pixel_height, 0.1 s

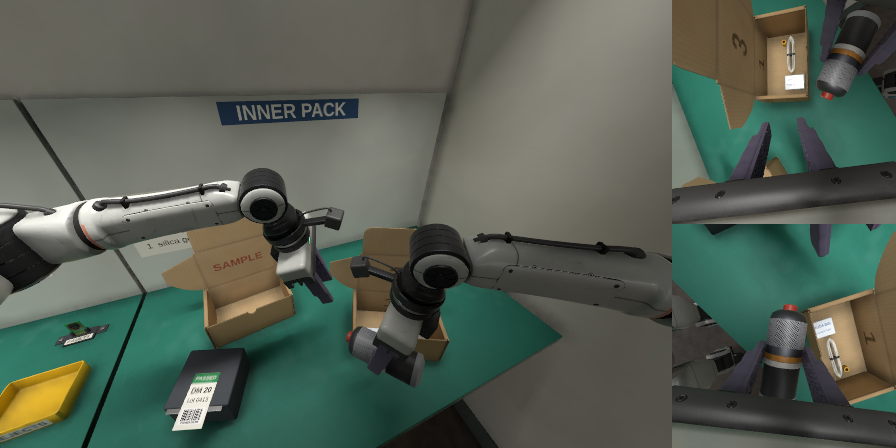R 87 430 233, -13 99 11, 50 -3 87, 57. L -22 373 338, 31 93 20, 5 20 -98, 41. Base. Camera 587, 0 53 85, 100 0 0

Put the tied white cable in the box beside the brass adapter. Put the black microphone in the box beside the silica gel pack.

R388318174503489498492 L315287213499499502500 B500500500
